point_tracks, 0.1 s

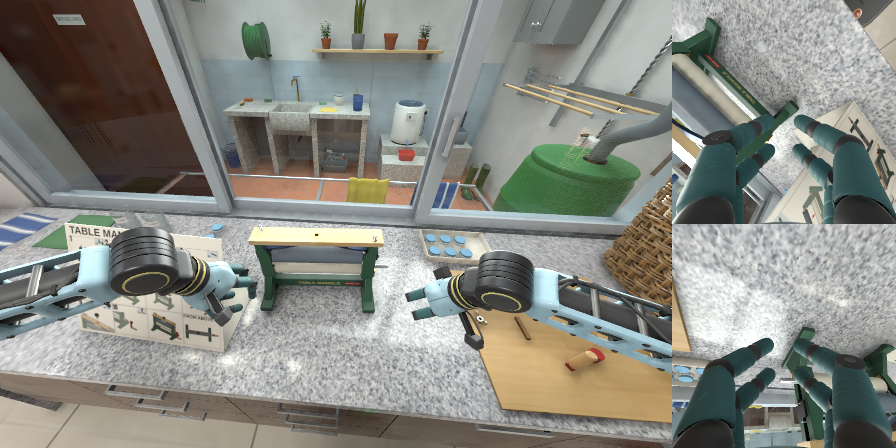R 197 183 515, -20 46 87, -95 13 -29, 19, tips 19 -18 131, 19 17 131, -19 18 131, -19 -18 131. L -206 152 482, 19 47 86, -72 66 -20, 19, tips 18 18 131, 19 -17 131, -19 -18 131, -19 18 131. Base. Camera 631, 1 -76 -65
0: (455.5, 293.0, 0.411)
1: (427.7, 300.8, 0.520)
2: (413.4, 304.7, 0.509)
3: (0.019, -0.018, 0.131)
4: (0.019, 0.017, 0.131)
5: (-0.019, 0.018, 0.131)
6: (-0.019, -0.018, 0.131)
10: (199.5, 279.5, 0.379)
11: (231.8, 300.2, 0.478)
12: (246.5, 286.9, 0.486)
13: (0.018, 0.018, 0.131)
14: (0.019, -0.017, 0.131)
15: (-0.019, -0.018, 0.131)
16: (-0.019, 0.018, 0.131)
base: (0.000, 0.000, 0.000)

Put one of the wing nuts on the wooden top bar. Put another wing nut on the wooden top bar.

0: (457.8, 293.3, 0.411)
1: (429.5, 301.0, 0.521)
2: (415.0, 305.0, 0.509)
4: (0.019, 0.018, 0.131)
10: (202.1, 279.2, 0.378)
11: (233.6, 300.0, 0.477)
12: (248.5, 286.6, 0.486)
14: (0.019, -0.018, 0.131)
16: (-0.019, 0.018, 0.132)
base: (-0.005, -0.032, -0.007)
